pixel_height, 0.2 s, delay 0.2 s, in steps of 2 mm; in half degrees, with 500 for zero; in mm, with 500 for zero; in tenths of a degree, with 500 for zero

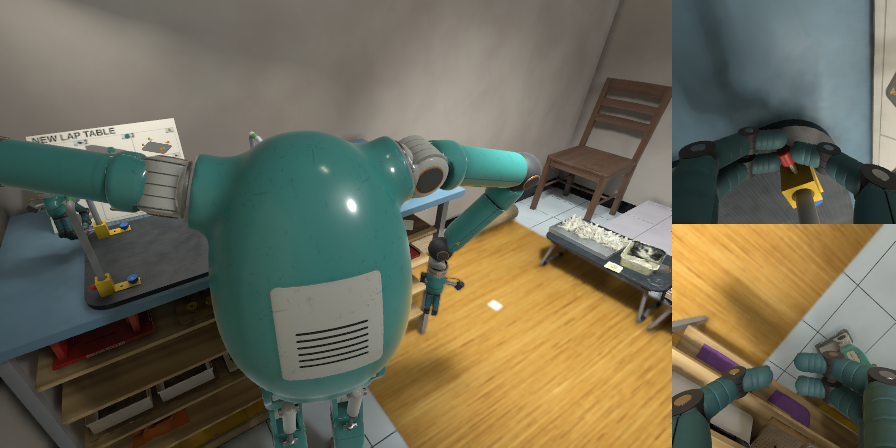R 302 863 842, 1 100 -1, -32 -1 -95, 18, tips 0 -18 130, 12 17 131, -12 17 131. L -742 581 869, 16 98 10, -10 -9 99, 5, tips 0 14 130, 12 -6 130, -12 -9 131. Base. Camera 1466, -1 54 84, 100 1 0

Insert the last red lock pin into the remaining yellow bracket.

R430306301t500500499i500500500m500500500 L088232442502500497495t500497499i500500500m500504498 B500500500
